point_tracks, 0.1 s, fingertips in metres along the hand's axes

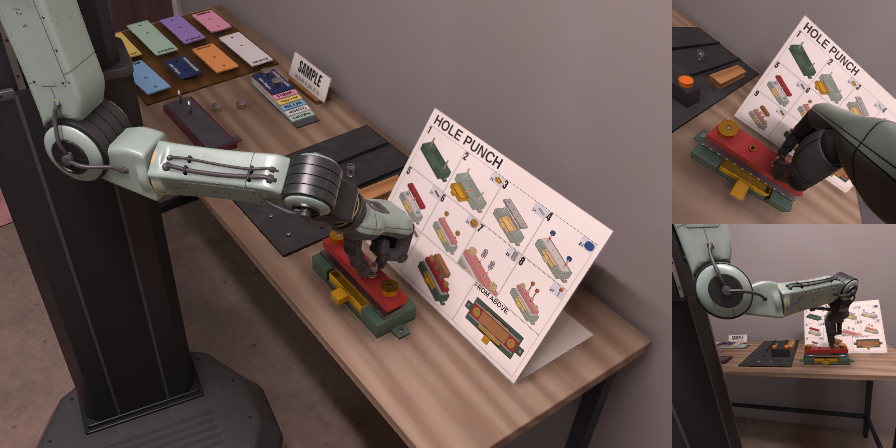R 61 65 1214, 0 76 66, 83 -37 42, 4, tips 20 39 148, 22 71 150, 8 54 77, -13 51 69. Base. Camera 921, 0 -76 -65
0: (374.9, 206.3, 1.135)
1: (366.7, 265.8, 1.209)
2: (378.5, 260.2, 1.219)
3 thumb: (0.020, 0.039, 0.148)
4 index: (0.022, 0.071, 0.150)
5 middle: (0.008, 0.054, 0.077)
6 ring: (-0.013, 0.051, 0.069)
base: (0.000, 0.000, 0.000)

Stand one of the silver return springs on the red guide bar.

0: (374.9, 206.4, 1.135)
1: (367.6, 265.4, 1.210)
2: (377.6, 260.7, 1.218)
3 thumb: (0.020, 0.042, 0.148)
4 index: (0.022, 0.068, 0.149)
6 ring: (-0.013, 0.050, 0.070)
